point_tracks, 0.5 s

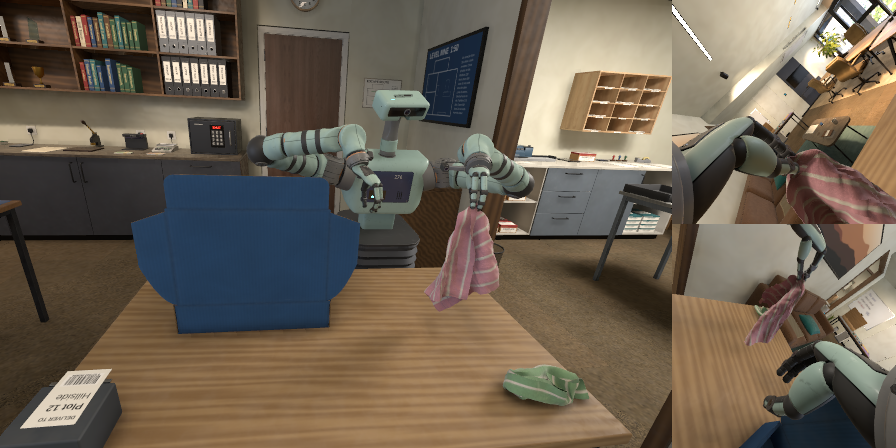R 95 -51 908, -5 94 35, 54 32 -78, 30, tips 13 18 104, 17 61 105, 3 60 105. L 323 -44 748, -15 98 -16, 16 18 97, 0, tips 12 -32 106, 18 -44 106, 3 -44 106. Base. Camera 566, 5 -94 -35
0: (372.5, 162.5, 0.866)
1: (363.4, 202.7, 0.927)
2: (374.3, 207.5, 0.889)
3: (0.013, 0.018, 0.104)
4: (0.017, 0.061, 0.105)
5: (0.003, 0.060, 0.105)
10: (477.5, 155.5, 0.767)
11: (472.6, 205.1, 0.758)
12: (474.8, 203.0, 0.738)
13: (0.012, -0.032, 0.106)
14: (0.018, -0.044, 0.106)
15: (0.003, -0.044, 0.106)
base: (0.000, 0.000, 0.000)

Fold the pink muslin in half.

0: (372.8, 162.9, 0.864)
1: (363.6, 203.2, 0.925)
2: (374.5, 208.0, 0.886)
10: (478.2, 156.0, 0.765)
11: (473.2, 205.8, 0.756)
12: (475.4, 203.7, 0.737)
13: (0.016, -0.058, 0.095)
14: (0.016, -0.028, 0.099)
15: (0.004, -0.035, 0.102)
